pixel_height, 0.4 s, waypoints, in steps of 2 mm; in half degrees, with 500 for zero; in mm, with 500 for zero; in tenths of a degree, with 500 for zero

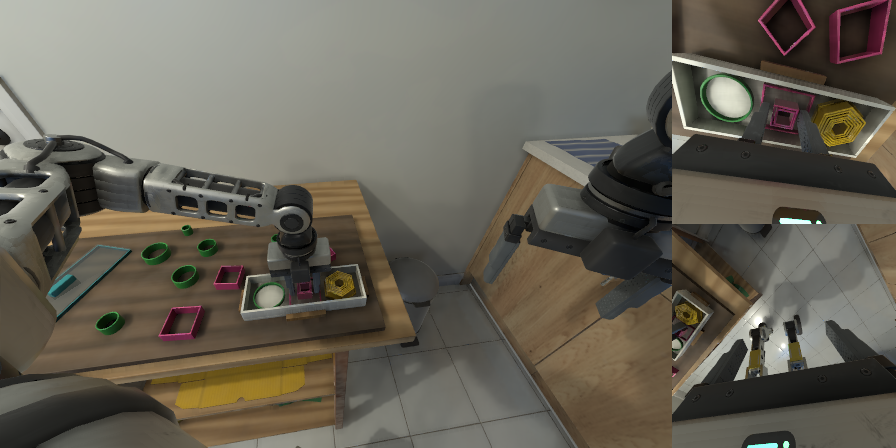R 253 253 174, 0 100 0, 92 0 -40, 110. L -68 448 309, 0 100 0, 99 0 14, 40. Base. Camera 1292, 0 66 75, 100 0 0

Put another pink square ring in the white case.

R546287520 L303284425500500500498 B500500500
